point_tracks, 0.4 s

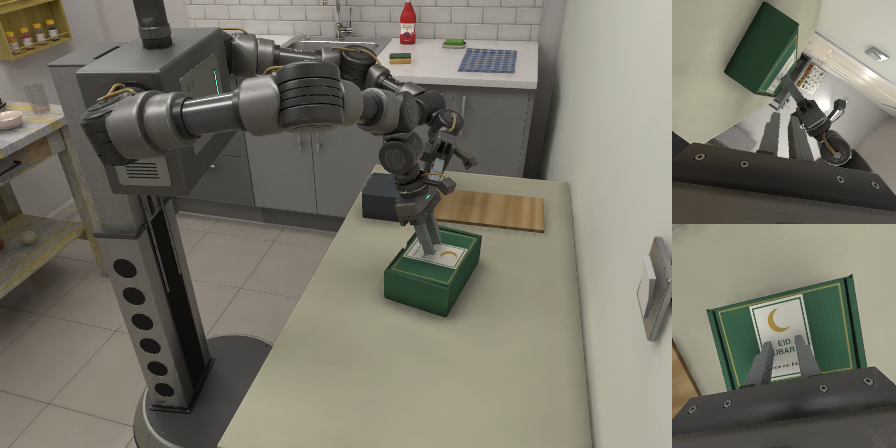R 200 41 1121, 35 87 35, -49 48 -72, 30. L 225 -94 1236, -27 72 -64, 19 -61 -77, 13. Base. Camera 734, -5 -84 -53
0: (414.0, 191.2, 1.079)
1: (435.2, 236.5, 1.139)
2: (426.4, 248.8, 1.102)
10: (440.0, 149.1, 1.313)
11: (434.9, 177.3, 1.223)
12: (430.2, 186.9, 1.249)
base: (0.000, 0.000, 0.000)

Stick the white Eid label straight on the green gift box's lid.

0: (401.1, 193.3, 1.096)
1: (422.6, 237.8, 1.156)
2: (413.6, 249.9, 1.120)
10: (440.8, 148.2, 1.313)
11: (434.7, 176.4, 1.224)
12: (430.0, 186.0, 1.250)
